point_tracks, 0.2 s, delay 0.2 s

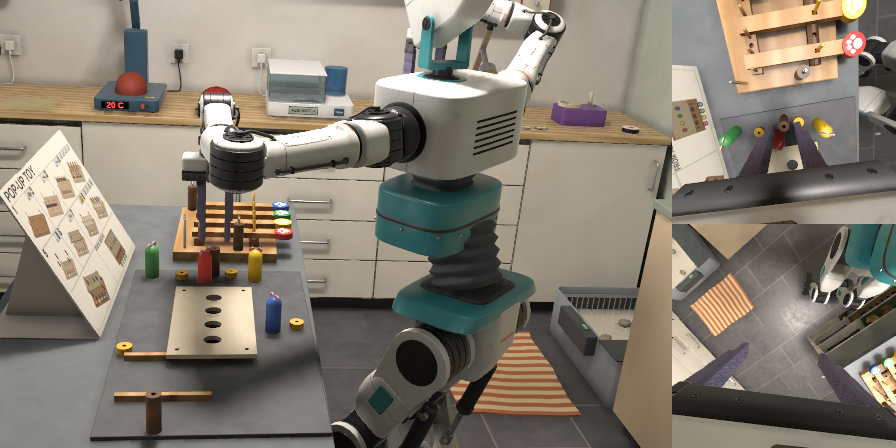R 227 -350 2092, -7 94 35, -63 23 -75, 128. L -247 20 1613, -6 94 34, 99 2 12, 38. Base. Camera 693, 7 -94 -35
0: (425.7, 44.8, 2.051)
1: (435.7, 87.9, 2.147)
2: (405.2, 93.8, 2.037)
10: (214.7, 176.6, 1.572)
11: (228.3, 233.2, 1.617)
12: (199.6, 232.5, 1.610)
base: (0.000, 0.000, 0.000)

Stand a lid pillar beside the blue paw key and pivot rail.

0: (425.7, 44.8, 2.051)
1: (435.8, 87.9, 2.147)
2: (405.3, 93.8, 2.037)
10: (214.5, 195.4, 1.585)
11: (228.1, 251.1, 1.630)
12: (199.4, 250.5, 1.623)
